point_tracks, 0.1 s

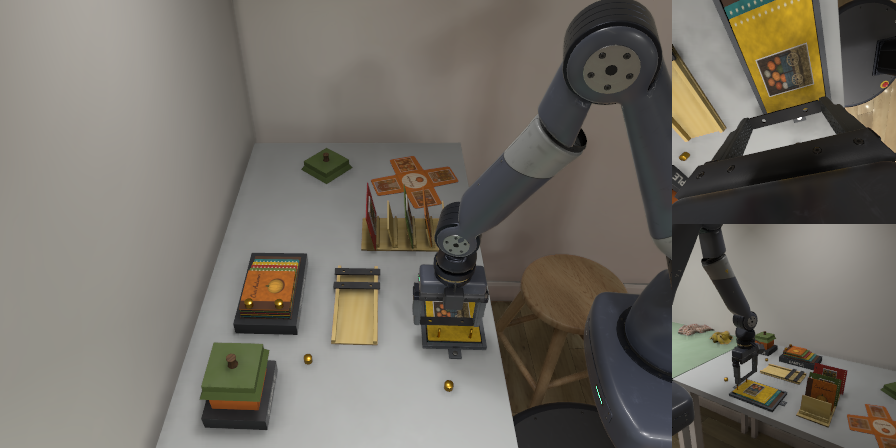R 206 175 1011, 4 75 67, 100 1 -8, 98. Base. Camera 869, -5 -75 -66
0: (452.0, 272.9, 0.931)
1: (413.5, 316.1, 1.016)
2: (477.9, 317.9, 1.006)
base: (0.000, 0.000, 0.000)

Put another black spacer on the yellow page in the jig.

0: (462.5, 277.4, 0.925)
1: (423.6, 320.9, 1.009)
2: (486.8, 322.8, 1.000)
